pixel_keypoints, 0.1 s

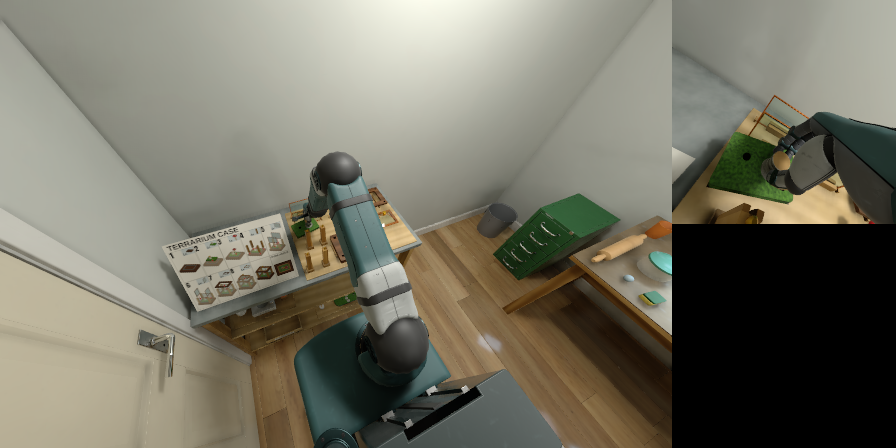R -131 -13 1049, -11 64 76, -22 -76 61, 21, tips 15 28 124, 24 64 125, 6 65 125. Base. Head -23 51. Camera 1762, 0 -63 -78

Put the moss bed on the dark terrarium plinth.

R471459475471491481471485473t503519494i498490497m499494498
